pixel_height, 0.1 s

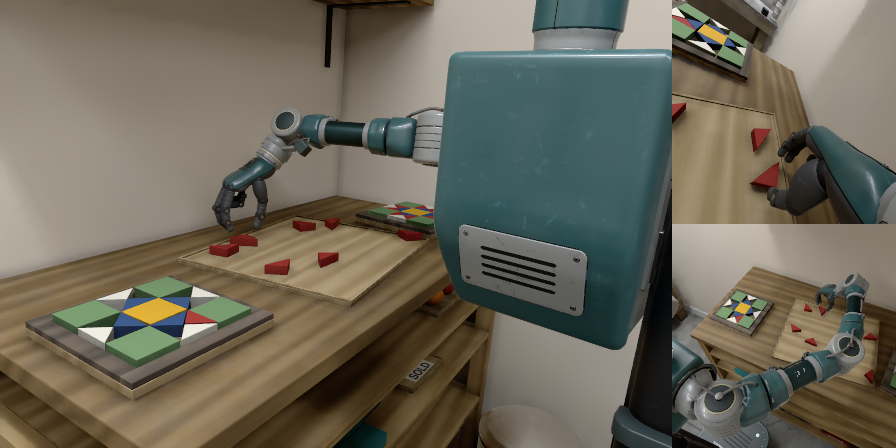R -179 277 1007, -3 100 -1, -88 -3 -48, 44, tips 15 17 125, 24 76 126, 6 76 126, -10 40 66, -21 39 60. Base. Camera 330, 1 26 97, 100 -5 0

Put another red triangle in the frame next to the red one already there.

R242225048500500500499t500500500i500500500m500500500r500500500l500500500 B500500500
